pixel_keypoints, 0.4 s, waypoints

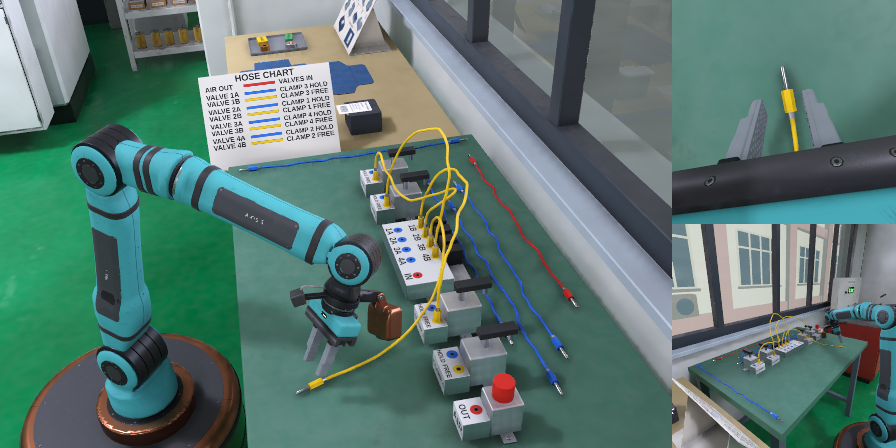R -37 263 1303, -32 89 32, -52 -45 73, 37. Base. Camera 1001, -7 -83 -55

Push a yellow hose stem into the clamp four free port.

R501625502488719502473692501 B500500500
